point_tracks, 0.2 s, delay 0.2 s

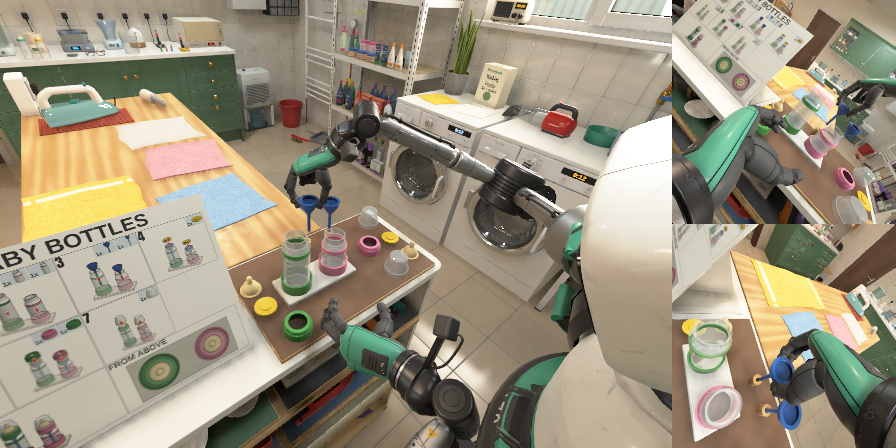R -62 -49 703, -7 79 61, -99 -14 7, 32, tips 16 22 124, 24 69 125, 6 69 125, -10 41 59, -21 40 54. L 39 152 565, -4 -31 95, 100 4 5, 70, tips 15 -4 125, 24 -89 126, 6 -90 126, -10 -40 66, -21 -39 60. Base. Camera 1420, 6 -79 -61
0: (308.5, 151.1, 0.630)
1: (318.9, 202.5, 0.701)
2: (296.1, 199.4, 0.704)
3: (0.016, 0.022, 0.124)
4: (0.024, 0.069, 0.125)
5: (0.006, 0.069, 0.125)
6: (-0.010, 0.041, 0.059)
7: (-0.021, 0.040, 0.054)
10: (365.1, 354.3, 0.451)
11: (381.4, 307.8, 0.567)
12: (331.6, 306.5, 0.562)
13: (0.015, -0.004, 0.125)
14: (0.024, -0.089, 0.126)
15: (0.006, -0.090, 0.126)
16: (-0.010, -0.040, 0.066)
17: (-0.021, -0.039, 0.060)
base: (0.000, 0.000, 0.000)

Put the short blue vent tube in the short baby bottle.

0: (333.1, 129.5, 0.560)
1: (338.5, 188.6, 0.631)
2: (320.2, 186.1, 0.634)
3: (0.016, 0.035, 0.121)
4: (0.023, 0.063, 0.124)
5: (0.006, 0.062, 0.122)
6: (-0.010, 0.041, 0.057)
7: (-0.021, 0.041, 0.052)
10: (365.3, 354.4, 0.450)
11: (381.7, 307.9, 0.567)
12: (331.6, 306.5, 0.562)
